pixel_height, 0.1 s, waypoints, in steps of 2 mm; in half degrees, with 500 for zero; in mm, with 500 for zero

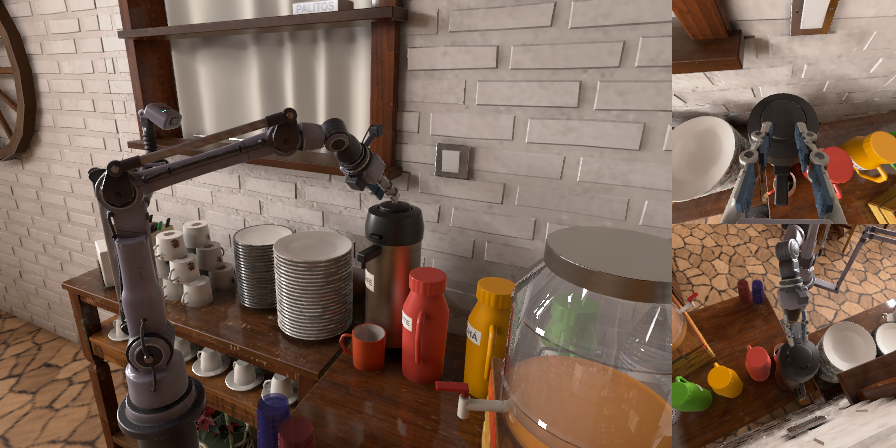R 111 273 970, 48 65 58, 77 1 -64, 30. Camera 1541, 0 34 94, 100 1 0

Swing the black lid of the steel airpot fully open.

R374205625501500499511
